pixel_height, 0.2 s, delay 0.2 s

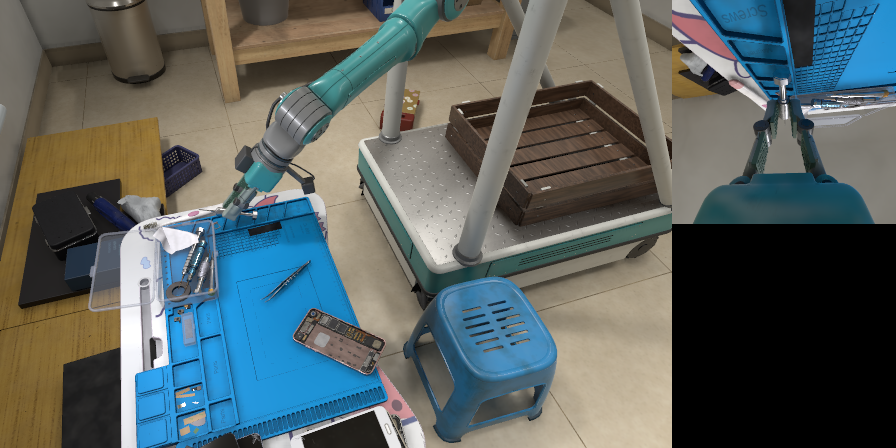R -192 623 635, -61 79 -12, 16 -3 -99, 15. Camera 673, 0 72 69, 100 -1 0

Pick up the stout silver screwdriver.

R245196078468526493497
